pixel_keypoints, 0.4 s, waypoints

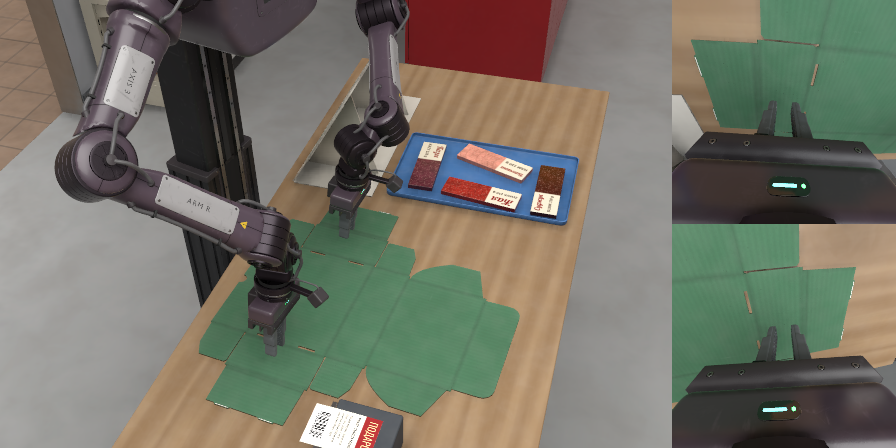R -110 216 1455, -3 83 56, -39 50 -77, 20. L 23 8 1681, -7 75 66, -39 58 -71, 20. Base. Camera 1168, -5 -75 -66

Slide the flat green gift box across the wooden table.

R438604503 L516441502 B500500500
